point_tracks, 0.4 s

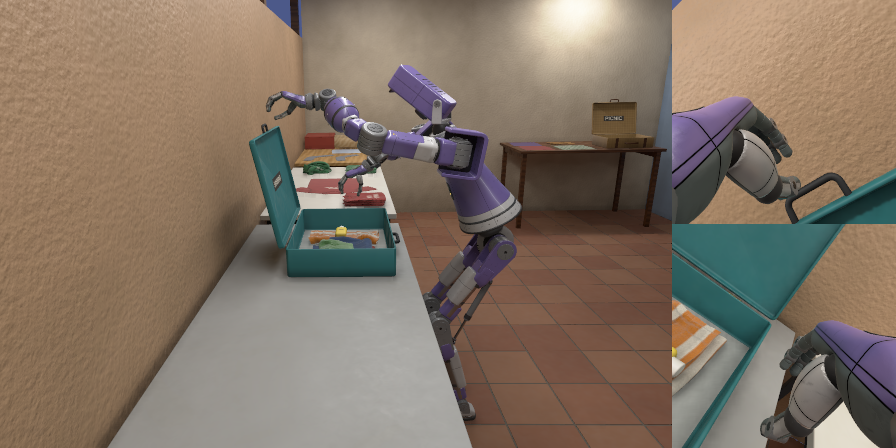R 69 -152 2324, -15 95 28, -99 -15 -2, 62, tips 15 8 124, 21 85 125, 4 86 125, -13 87 121. L -246 -436 1903, -76 63 20, 65 73 20, 25, tips 15 -27 124, 21 -66 125, 4 -67 125, -13 -67 122. Base. Camera 683, -2 -96 -28
0: (353.4, 166.8, 2.290)
1: (357.8, 192.7, 2.325)
2: (340.9, 190.0, 2.323)
3: (0.015, 0.008, 0.124)
4: (0.021, 0.085, 0.125)
5: (0.004, 0.086, 0.125)
6: (-0.013, 0.087, 0.121)
10: (295.0, 91.3, 1.880)
11: (276.3, 116.4, 1.907)
12: (268.6, 107.6, 1.899)
13: (0.015, -0.027, 0.124)
14: (0.021, -0.066, 0.125)
15: (0.004, -0.067, 0.125)
16: (-0.013, -0.067, 0.122)
base: (0.000, 0.000, 0.000)

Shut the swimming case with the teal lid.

0: (353.4, 166.9, 2.291)
1: (357.9, 192.7, 2.325)
2: (340.9, 190.0, 2.323)
10: (285.9, 89.9, 1.886)
11: (272.1, 117.8, 1.917)
12: (265.0, 112.6, 1.912)
13: (0.015, -0.030, 0.124)
14: (0.021, -0.065, 0.125)
15: (0.004, -0.065, 0.125)
16: (-0.013, -0.065, 0.122)
